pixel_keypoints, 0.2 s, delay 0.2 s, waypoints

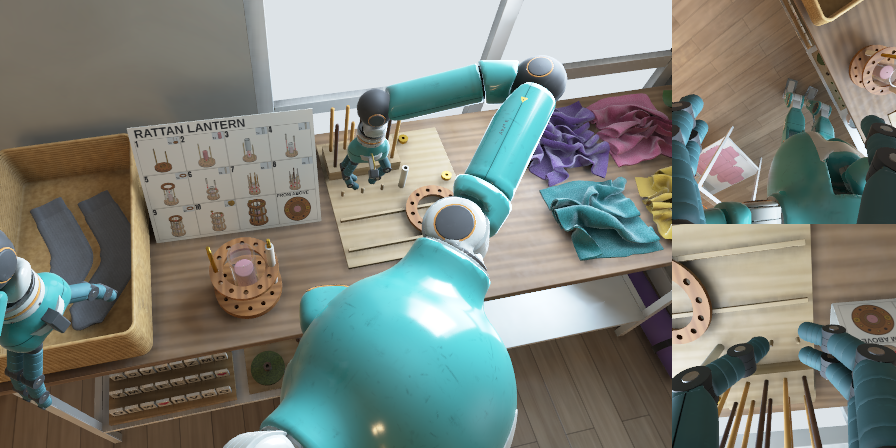R 64 -103 1211, -5 52 85, -99 11 -13, 24, tips 0 -21 145, 12 20 147, -12 20 146. L -340 154 672, -3 51 86, 39 -78 48, 126, tips 0 75 145, 12 -74 147, -12 -74 147. Base. Camera 1162, 4 -52 -85

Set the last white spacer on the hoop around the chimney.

R561364549561412545541414544t500500500i500501500m500500500 L195623500272604500200754500 B500500500
